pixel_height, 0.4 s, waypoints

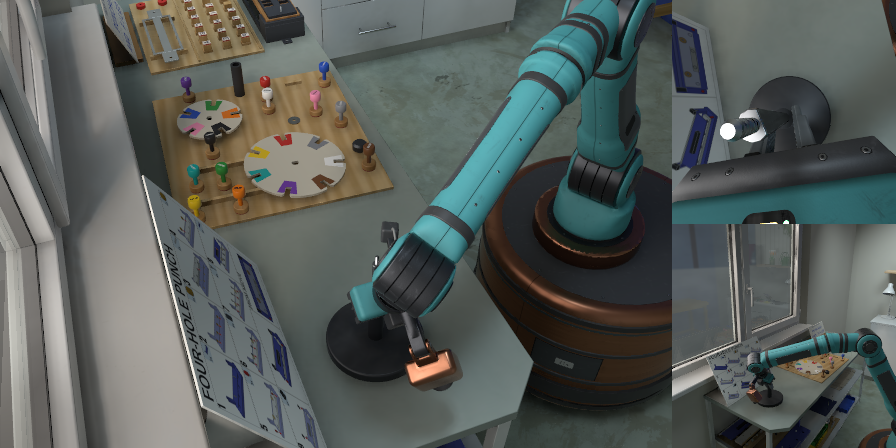R 44 868 699, -17 86 47, 94 0 35, 23. Camera 956, -2 70 71, 100 2 0

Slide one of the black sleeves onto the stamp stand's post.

R375306088500500500521
